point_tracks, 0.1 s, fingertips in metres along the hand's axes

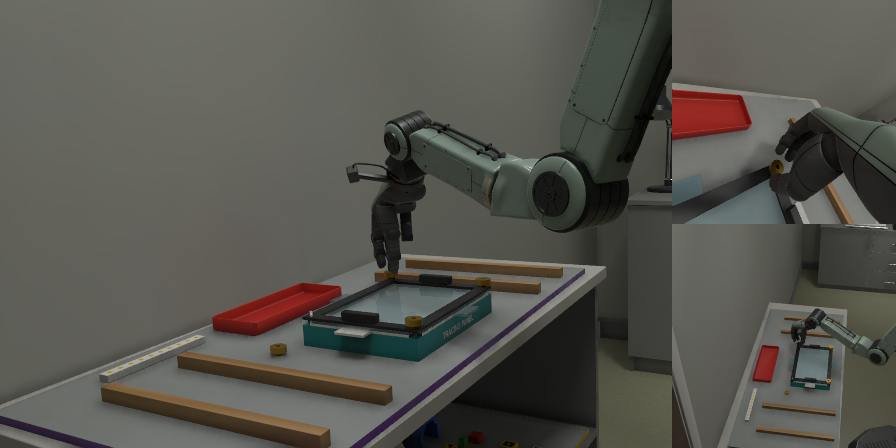R 100 67 1381, 5 99 15, -12 -14 98, 31, tips 19 31 149, 31 81 150, 8 81 150, -13 48 79. Base. Camera 370, -6 -99 -15
0: (386.4, 194.6, 1.363)
1: (391.9, 262.2, 1.356)
2: (386.6, 257.0, 1.405)
3 thumb: (0.019, 0.031, 0.149)
4 index: (0.031, 0.081, 0.150)
5 middle: (0.008, 0.081, 0.150)
6 ring: (-0.013, 0.048, 0.079)
base: (0.000, 0.000, 0.000)

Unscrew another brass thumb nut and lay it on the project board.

0: (385.4, 195.2, 1.364)
1: (387.4, 262.8, 1.356)
2: (390.0, 257.3, 1.406)
3 thumb: (0.020, 0.031, 0.149)
